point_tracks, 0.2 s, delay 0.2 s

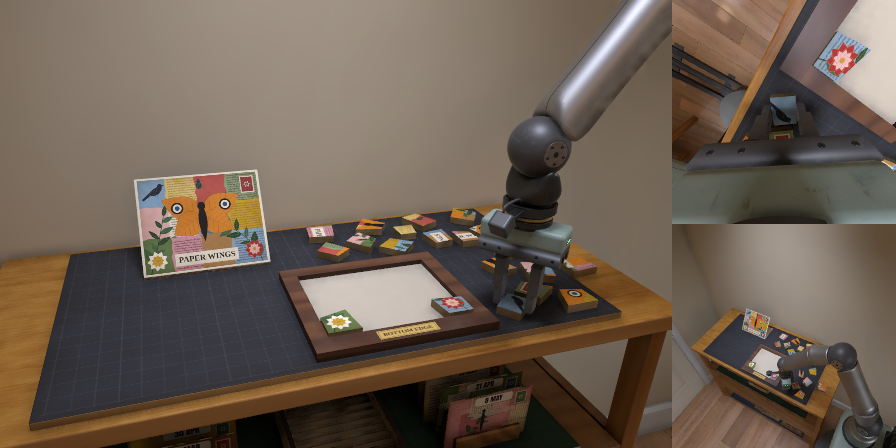R 255 107 808, -1 92 40, -82 -24 52, 34. Base. Camera 449, 1 -92 -40
0: (526.0, 220.6, 0.760)
1: (532.6, 303.8, 0.794)
2: (495.3, 292.2, 0.822)
base: (0.000, 0.000, 0.000)

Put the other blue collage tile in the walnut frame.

0: (526.7, 215.8, 0.758)
1: (532.5, 299.2, 0.792)
2: (496.7, 288.3, 0.819)
